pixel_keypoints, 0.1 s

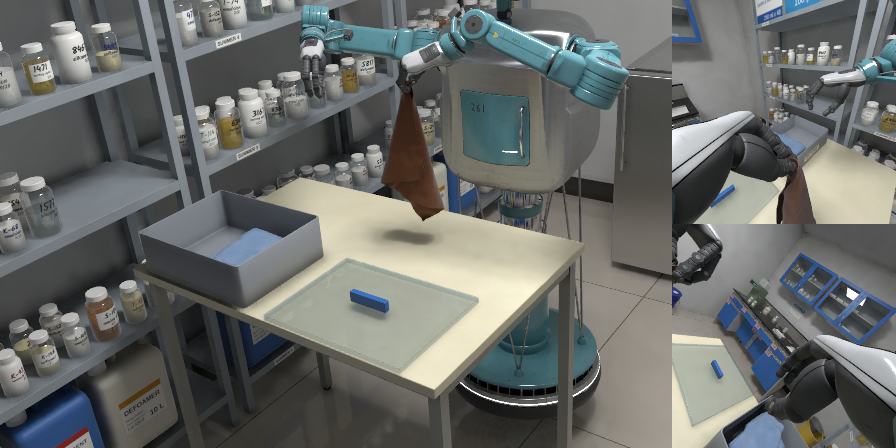R -46 -322 1915, 9 99 6, -23 8 -97, 32, tips 15 23 124, 21 70 125, 4 70 125. L 163 -324 1828, -23 47 85, 91 -21 36, 0, tips 15 -42 125, 22 -51 126, 4 -46 124. Base. Camera 953, -12 -89 -44

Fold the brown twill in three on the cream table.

R476236504483310504479307504t500501500i500500500m500500500 L583232501576288499568290501t503469485i497523489m501507496 B500500500
